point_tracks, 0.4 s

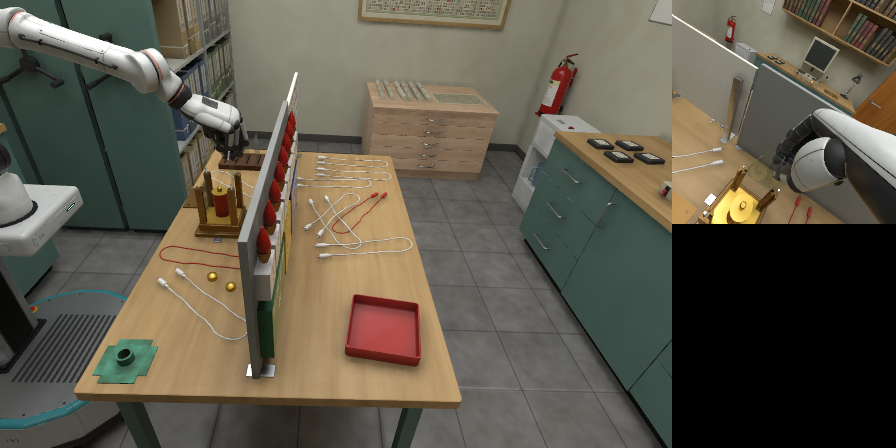R -306 -205 1109, 1 70 72, 99 -12 11, 0, tips 22 57 177, 34 77 178, 9 77 179, -15 61 79, -31 59 72. Base. Camera 753, 6 -82 -57
0: (218.9, 113.5, 1.023)
1: (224.6, 151.6, 1.108)
2: (231.7, 150.9, 1.110)
3: (0.022, 0.057, 0.177)
4: (0.034, 0.077, 0.178)
5: (0.009, 0.077, 0.179)
6: (-0.015, 0.061, 0.079)
7: (-0.031, 0.059, 0.072)
base: (0.000, 0.000, 0.000)

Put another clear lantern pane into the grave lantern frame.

0: (214.2, 112.7, 1.028)
1: (220.2, 151.9, 1.109)
2: (227.3, 151.4, 1.110)
3: (0.024, 0.072, 0.172)
4: (0.032, 0.071, 0.176)
5: (0.008, 0.068, 0.174)
6: (-0.015, 0.062, 0.079)
